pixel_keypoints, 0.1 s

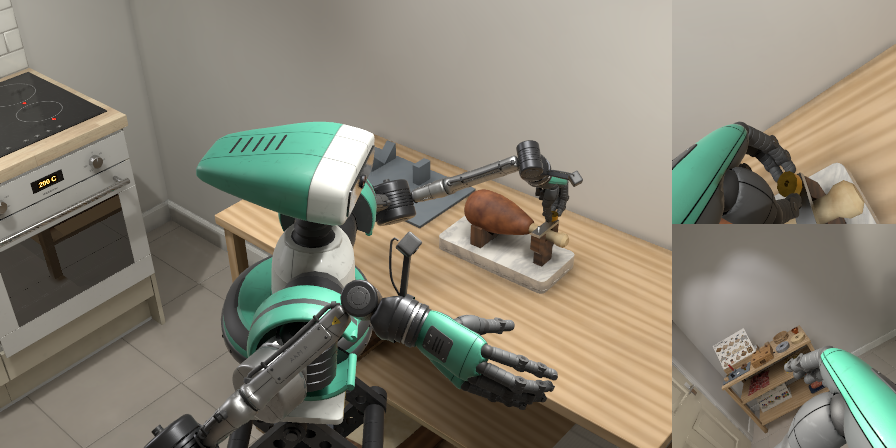R 246 164 1144, 92 14 36, 26 46 -85, 96, tips 15 -12 123, 21 106 124, 4 106 125, -13 107 122, -28 104 102. L 506 -24 2069, 6 83 56, -63 47 -62, 18, tips 15 -30 123, 24 -64 125, 6 -63 124, -10 -40 64, -21 -39 58. Base. Camera 1325, -6 -83 -56

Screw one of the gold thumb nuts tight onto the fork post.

R606674500 L717418500710485504717481496t502475490i498513496m499512494r500500497l501500499 B500500500
